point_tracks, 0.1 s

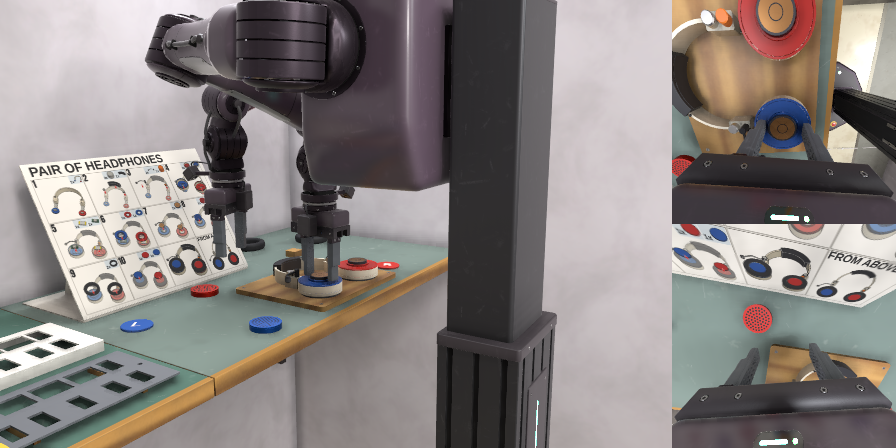R -209 45 1262, 2 98 20, 33 -19 92, 71. L -29 90 1204, 1 98 19, 74 12 -66, 52. Base. Camera 375, -1 -98 -20
0: (227.3, 185.7, 1.239)
1: (218.8, 250.7, 1.220)
2: (240.9, 240.4, 1.305)
10: (318.7, 208.1, 1.181)
11: (333.9, 273.5, 1.181)
12: (306.3, 267.1, 1.228)
base: (0.000, 0.000, 0.000)

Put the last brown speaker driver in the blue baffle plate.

0: (227.3, 185.7, 1.239)
1: (218.9, 250.7, 1.220)
2: (240.9, 240.4, 1.305)
10: (318.4, 208.0, 1.182)
11: (333.8, 273.4, 1.181)
12: (305.9, 267.0, 1.229)
